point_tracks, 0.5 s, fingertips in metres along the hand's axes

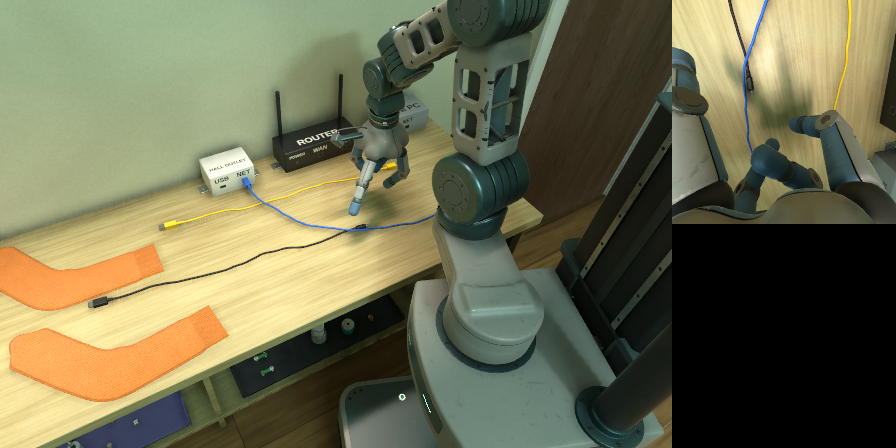R 94 -102 1078, 0 65 76, 46 -68 57, 84, tips 0 -126 136, 22 0 158, 0 -23 98, -22 0 157. Base. Camera 1551, 2 -69 -73
0: (381.0, 135.0, 0.986)
1: (367.4, 192.3, 1.048)
2: (386.3, 163.0, 1.107)
3 thumb: (0.000, -0.126, 0.136)
4 index: (0.022, 0.000, 0.158)
5 middle: (0.000, -0.023, 0.098)
6 ring: (-0.022, 0.000, 0.157)
base: (0.000, 0.000, 0.000)

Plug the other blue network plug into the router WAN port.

0: (443.9, 141.1, 1.002)
1: (417.7, 193.3, 1.068)
2: (450.8, 175.0, 1.111)
4 index: (0.023, 0.000, 0.158)
